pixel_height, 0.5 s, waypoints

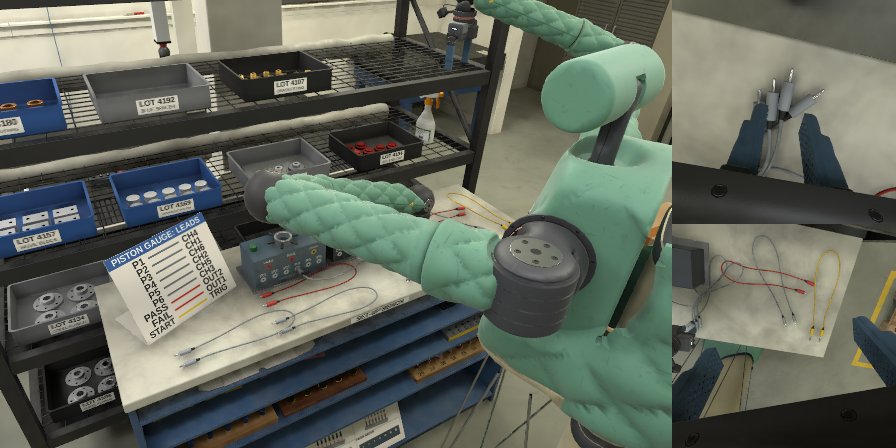R 392 405 1566, 0 100 0, 60 0 80, 110. L 264 901 1176, 5 100 -8, -87 0 -49, 28. Camera 957, 2 55 84, 100 -3 0

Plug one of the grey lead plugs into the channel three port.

R456061553500500500500 L420276026488501493489
